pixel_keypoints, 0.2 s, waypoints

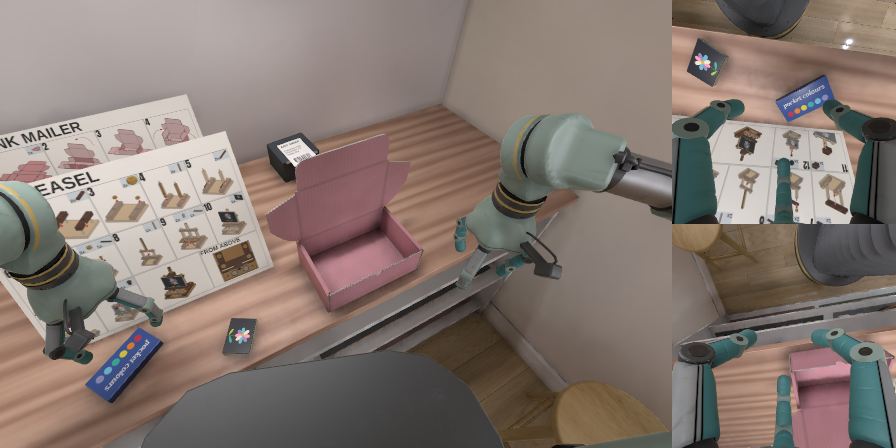R 240 71 542, -1 66 75, -98 -16 13, 70, tips 0 -43 146, 38 22 146, -38 21 146. L -348 156 501, 0 66 75, -43 68 -60, 98, tips 0 57 147, 50 -29 147, -49 -29 147. Base. Head -8 49. Camera 1405, 0 -66 -75

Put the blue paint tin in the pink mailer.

R665490498666568498609553499t500500500i500500500m500500500 L226637556239739548303637546t500500500i501500500m499500500 B500500500
